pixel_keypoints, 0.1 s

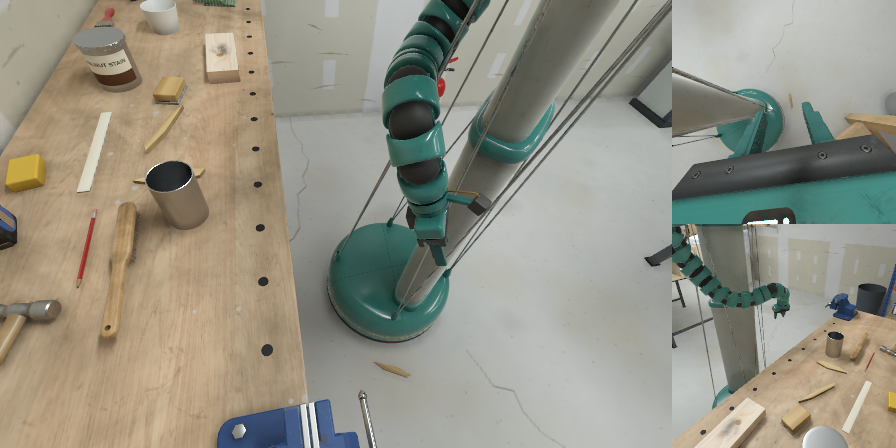R 213 49 635, 38 67 63, -27 74 -62, 50. Camera 1406, 6 -59 -80

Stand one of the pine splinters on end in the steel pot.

R620495484632534482630578484
